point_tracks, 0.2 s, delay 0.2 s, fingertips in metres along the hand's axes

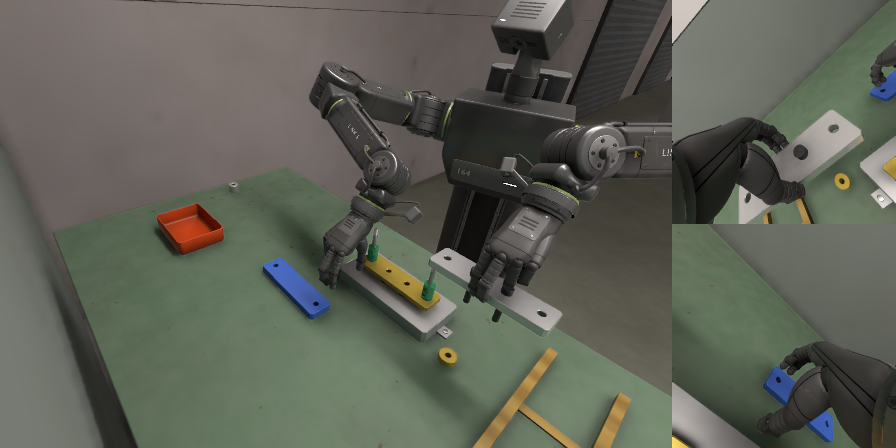R 17 94 671, -7 83 55, -74 32 -59, 64, tips 13 1 105, 20 77 106, 5 78 106, -8 34 56, -18 33 50. L 216 83 497, -7 83 55, 75 -32 58, 43, tips 12 -11 105, 21 -67 106, 6 -67 105, -8 -36 47, -18 -35 42. Camera 1368, 7 -84 -54
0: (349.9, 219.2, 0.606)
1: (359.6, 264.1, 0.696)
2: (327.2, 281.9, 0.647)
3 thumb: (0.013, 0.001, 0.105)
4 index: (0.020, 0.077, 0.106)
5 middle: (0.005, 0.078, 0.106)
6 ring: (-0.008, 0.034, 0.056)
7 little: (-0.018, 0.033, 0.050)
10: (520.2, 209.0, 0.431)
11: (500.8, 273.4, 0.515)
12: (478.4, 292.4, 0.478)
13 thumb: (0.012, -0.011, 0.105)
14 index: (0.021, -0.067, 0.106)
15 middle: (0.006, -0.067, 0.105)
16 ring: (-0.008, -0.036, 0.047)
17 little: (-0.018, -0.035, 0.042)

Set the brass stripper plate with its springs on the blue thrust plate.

0: (404.7, 216.5, 0.631)
1: (407.3, 260.0, 0.721)
2: (379.7, 277.1, 0.672)
6 ring: (-0.008, 0.034, 0.055)
10: (545.0, 250.2, 0.414)
11: (518.4, 312.7, 0.494)
12: (502.1, 329.9, 0.466)
13 thumb: (0.015, -0.046, 0.094)
14 index: (0.018, -0.048, 0.102)
15 middle: (0.005, -0.050, 0.100)
16 ring: (-0.008, -0.035, 0.048)
17 little: (-0.018, -0.035, 0.043)
